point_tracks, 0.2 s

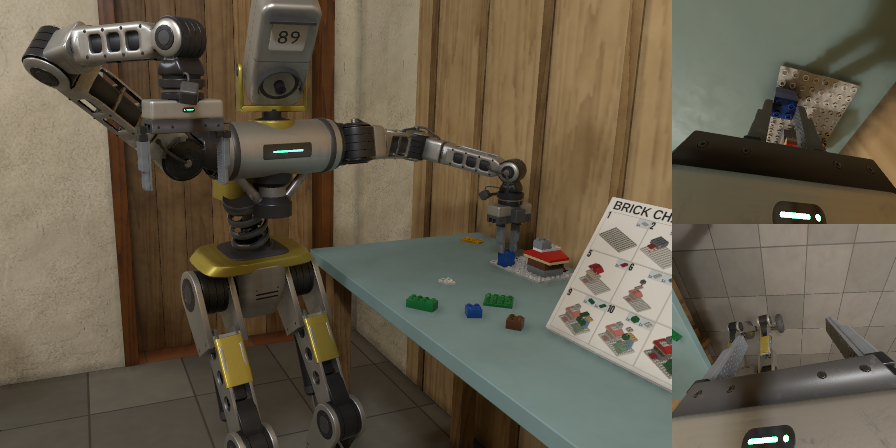R -231 -69 955, -1 97 23, -84 12 -53, 110. L 461 64 1668, 0 97 23, 91 -10 41, 32. Base. Camera 497, 1 -97 -23
0: (181.6, 99.0, 0.927)
1: (224.7, 175.0, 0.989)
2: (143.2, 181.8, 0.920)
10: (508.9, 203.0, 1.640)
11: (513.5, 245.6, 1.678)
12: (498.3, 247.8, 1.657)
base: (0.000, 0.000, 0.000)

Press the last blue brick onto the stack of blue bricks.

0: (181.5, 98.9, 0.927)
1: (224.7, 174.8, 0.990)
2: (143.2, 181.7, 0.920)
10: (509.1, 202.4, 1.641)
11: (514.8, 245.0, 1.680)
12: (497.2, 247.3, 1.655)
